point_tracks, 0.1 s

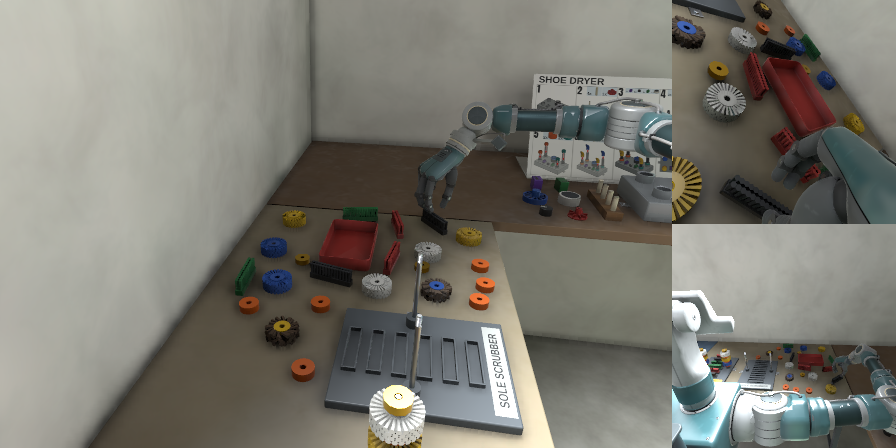R 243 -47 1151, -2 89 45, -90 19 -40, 27, tips 15 26 125, 24 68 126, 7 68 125, -10 40 66, -21 39 59. Base. Camera 538, 1 -89 -45
0: (440.5, 156.4, 1.097)
1: (442.6, 201.9, 1.161)
2: (426.9, 205.2, 1.142)
3: (0.015, 0.026, 0.125)
4: (0.024, 0.068, 0.126)
5: (0.007, 0.068, 0.125)
6: (-0.010, 0.040, 0.066)
7: (-0.021, 0.039, 0.059)
base: (0.000, 0.000, 0.000)

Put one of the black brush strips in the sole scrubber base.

0: (441.5, 164.4, 1.101)
1: (442.2, 209.6, 1.163)
2: (429.2, 212.3, 1.148)
3: (0.015, 0.030, 0.125)
4: (0.024, 0.063, 0.125)
5: (0.007, 0.063, 0.125)
